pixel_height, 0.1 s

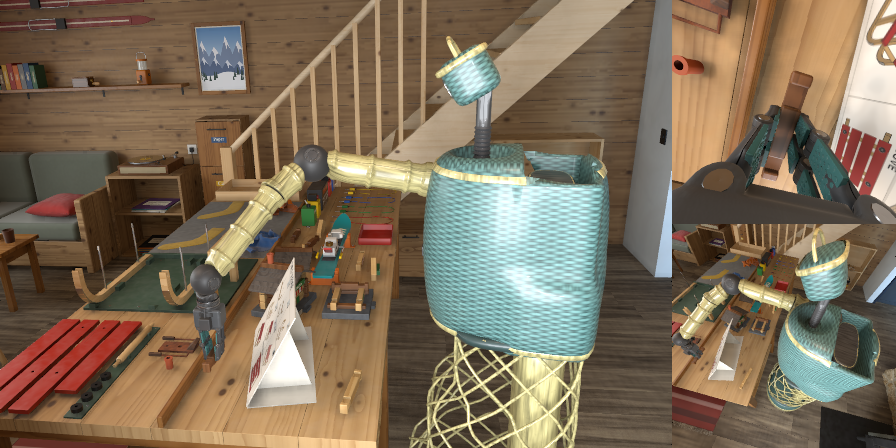R -397 863 1421, -2 100 0, 99 2 -13, 21. Base. Camera 951, -1 32 95, 100 4 0

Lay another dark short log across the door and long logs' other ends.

R219332133501494499492 B500500500
